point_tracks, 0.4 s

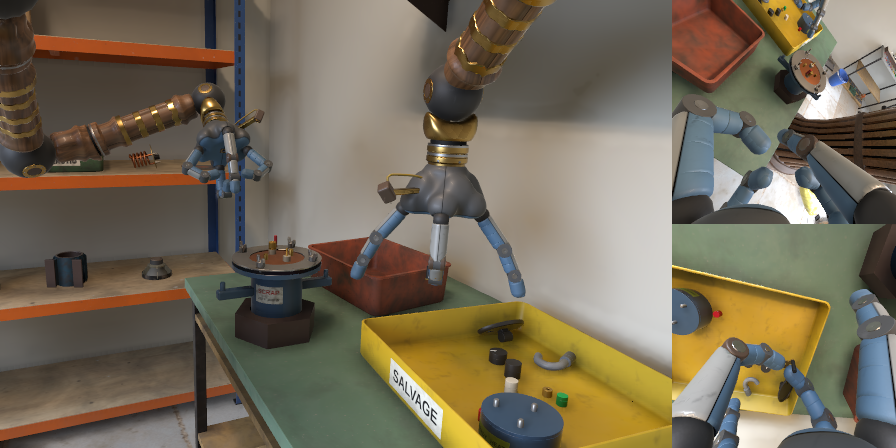R 153 87 812, -5 97 22, 21 -21 96, 5, tips 0 -12 163, 121 0 175, 0 13 163, -121 0 174. L -221 -81 1148, 33 79 -52, 32 -61 -73, 14, tips 0 0 178, 34 0 132, 0 -34 132, -34 0 132. Base. Camera 401, 4 -97 -22
0: (441.6, 203.1, 0.786)
1: (434.2, 282.2, 0.800)
2: (434.7, 277.2, 0.824)
3: (0.000, -0.012, 0.163)
4: (0.121, 0.000, 0.175)
5: (0.000, 0.013, 0.163)
6: (-0.121, 0.000, 0.174)
10: (221.8, 146.4, 1.210)
11: (235.1, 180.7, 1.135)
12: (232.2, 191.1, 1.160)
13: (0.000, 0.000, 0.178)
14: (0.034, 0.000, 0.132)
15: (0.000, -0.034, 0.132)
16: (-0.034, 0.000, 0.132)
base: (0.000, 0.000, 0.000)

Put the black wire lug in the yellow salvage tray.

0: (502.0, 236.4, 0.760)
1: (492.5, 316.7, 0.778)
2: (493.8, 311.9, 0.796)
3: (0.000, -0.008, 0.161)
5: (0.000, 0.007, 0.159)
6: (-0.122, 0.000, 0.174)
10: (221.8, 146.3, 1.210)
11: (235.0, 180.6, 1.135)
12: (232.2, 190.9, 1.160)
13: (0.000, -0.001, 0.178)
16: (-0.034, 0.000, 0.133)
